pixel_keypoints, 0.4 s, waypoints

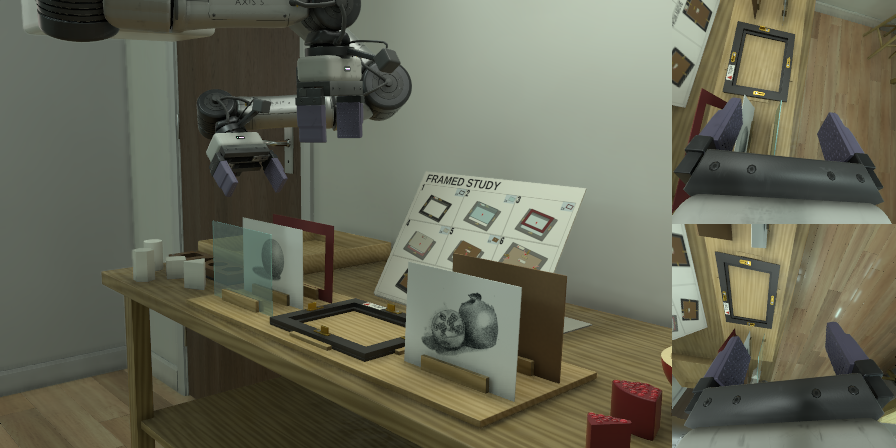R -6 -131 1060, 3 99 17, -49 16 -85, 94. L -144 -73 1331, 47 76 -45, -77 10 -63, 94. Base. Camera 1140, 0 -99 -16

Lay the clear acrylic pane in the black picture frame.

R493232500 L392401505405476519433471492 B500500500
